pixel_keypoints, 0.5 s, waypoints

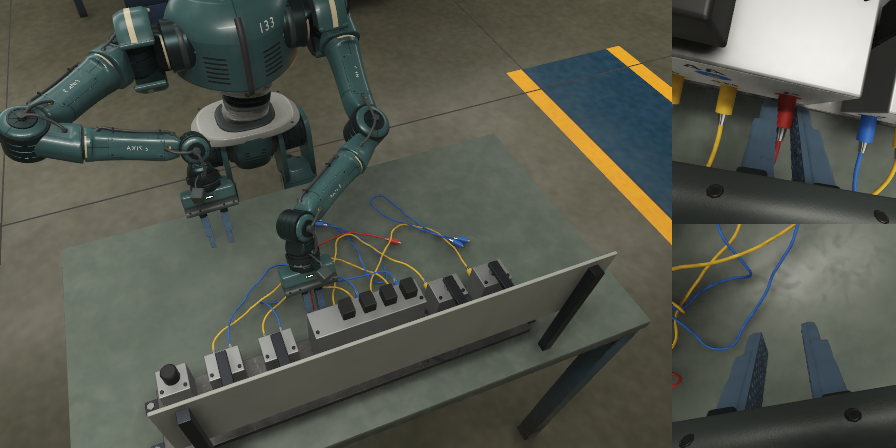R -252 33 1139, 18 90 39, -93 28 -22, 28. L -40 190 1098, 18 89 41, -94 28 -21, 12. Base. Camera 1056, 0 -62 -78

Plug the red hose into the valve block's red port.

R370447500396518500375527500 L469557504475633502484629499 B500500500
